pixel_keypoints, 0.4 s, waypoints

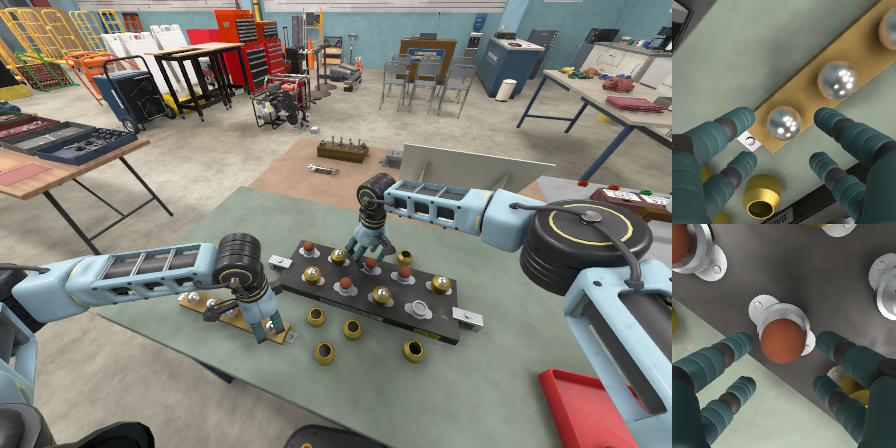R 89 92 632, 0 73 69, -91 29 -30, 42, tips 18 -29 131, 19 30 131, -19 30 131, -19 -29 131. L -154 217 506, 0 72 69, -48 -61 63, 40, tips 19 28 131, 19 -28 131, -19 -28 131, -19 27 131. Base. Camera 1420, 0 -72 -69

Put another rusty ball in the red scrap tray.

R536502501539543499523552503t500506500i500494500m500495500r500506500 L419602506429628501435659510t500497500i500503500m500503500r500498500 B500500500
